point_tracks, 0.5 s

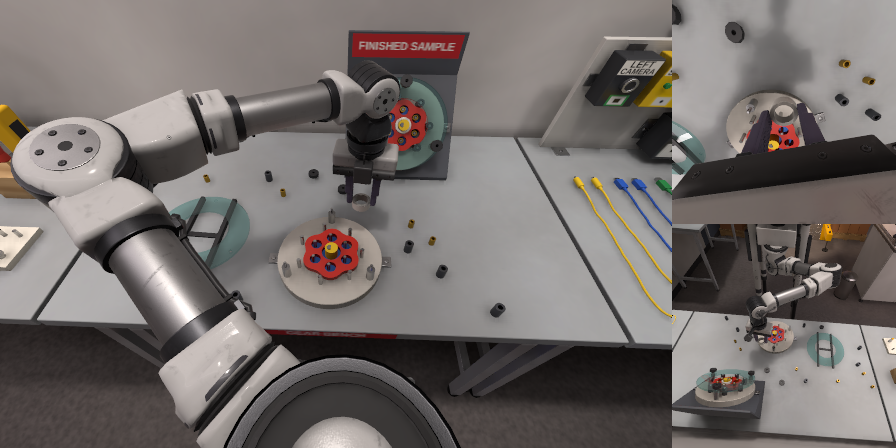R 52 -55 620, 0 63 77, 99 13 -10, 37. Base. Head 3 50. Camera 549, 0 -64 -77
0: (365.2, 147.6, 0.527)
1: (346.8, 194.6, 0.623)
2: (374.6, 197.8, 0.617)
base: (0.000, 0.000, 0.000)
head: (0.046, 0.879)

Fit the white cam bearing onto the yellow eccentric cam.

0: (331.7, 186.5, 0.489)
1: (326.9, 232.2, 0.582)
2: (337.6, 232.6, 0.581)
